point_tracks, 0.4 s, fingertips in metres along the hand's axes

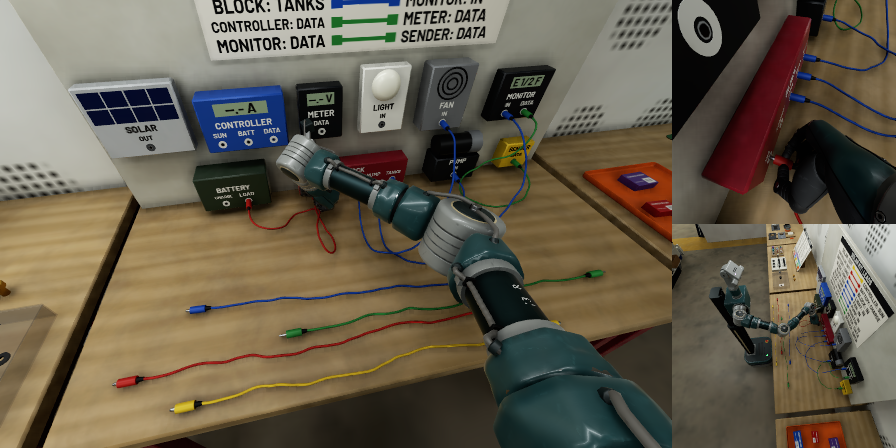R -61 -71 776, -44 26 86, 90 17 41, 1, tips 17 35 106, 18 57 108, 7 44 63, -10 43 57, -22 41 51. Base. Head -12 45. Camera 521, 0 -71 -71
0: (331.3, 178.9, 0.673)
1: (308.5, 195.8, 0.772)
2: (315.7, 197.3, 0.780)
3 thumb: (0.017, 0.035, 0.106)
4 index: (0.018, 0.057, 0.108)
5 middle: (0.007, 0.044, 0.063)
6 ring: (-0.010, 0.043, 0.057)
7 little: (-0.022, 0.041, 0.051)
base: (0.000, 0.000, 0.000)
head: (-0.210, 0.784)

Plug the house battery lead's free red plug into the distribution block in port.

0: (331.5, 176.6, 0.672)
1: (308.7, 193.7, 0.771)
2: (315.7, 195.2, 0.779)
3 thumb: (0.020, 0.053, 0.095)
4 index: (0.022, 0.038, 0.095)
7 little: (-0.021, 0.041, 0.051)
